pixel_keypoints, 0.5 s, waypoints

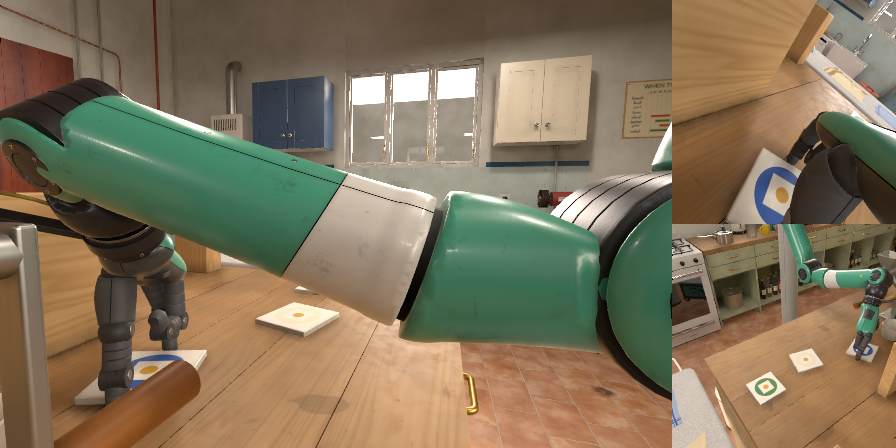R -214 158 399, -1 99 11, -6 -11 99, 72, tips 21 -8 153, 21 114 154, 8 54 92. Camera 216, 1 -100 -10

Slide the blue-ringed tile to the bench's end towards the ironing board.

R319554496310734522336684475t500510503i501489501m501500492
